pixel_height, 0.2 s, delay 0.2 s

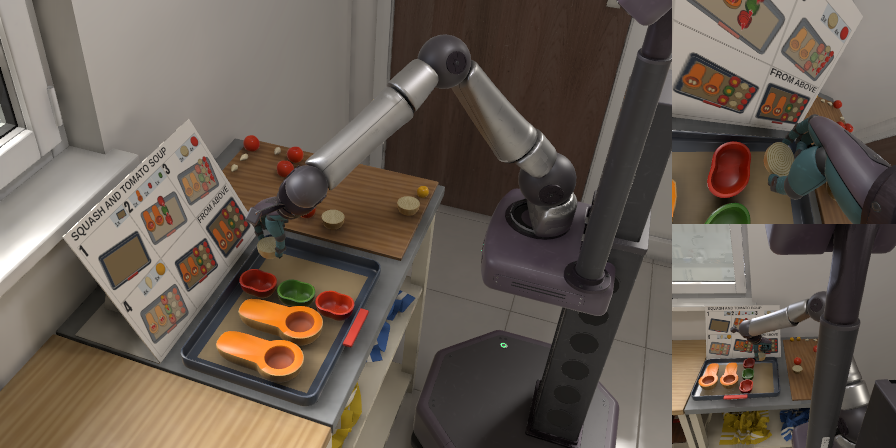R -126 1001 1168, 0 100 0, -62 0 78, 31, tips 15 15 124, 15 77 125, 6 44 67, -10 41 59, -22 40 54. Base. Camera 1080, 1 63 78, 100 -1 0

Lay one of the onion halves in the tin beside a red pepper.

R269247072500500500485t500505500i500495499m500500500r500500500l500500500 B500500500
